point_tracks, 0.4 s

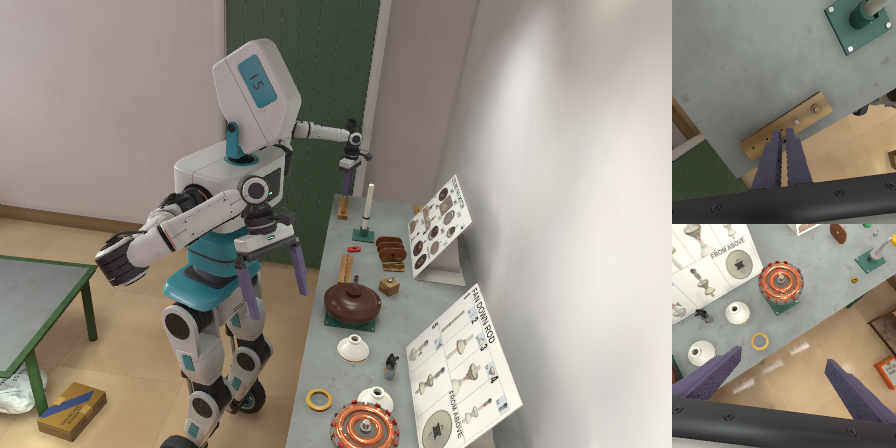R -125 174 1118, 20 96 21, -71 29 -64, 128. L 47 -140 2201, -11 87 48, -46 38 -80, 8. Base. Camera 1024, 11 -87 -48
0: (267.0, 249.8, 1.093)
1: (303.9, 288.1, 1.166)
2: (252.1, 313.8, 1.071)
10: (349.0, 166.3, 2.143)
11: (344.3, 192.5, 2.190)
12: (347.1, 190.4, 2.212)
base: (0.000, 0.000, 0.000)

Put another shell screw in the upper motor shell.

0: (266.9, 249.9, 1.092)
1: (303.9, 288.1, 1.165)
2: (252.1, 313.8, 1.071)
10: (348.9, 165.3, 2.050)
11: (343.1, 191.8, 2.103)
12: (347.0, 191.2, 2.114)
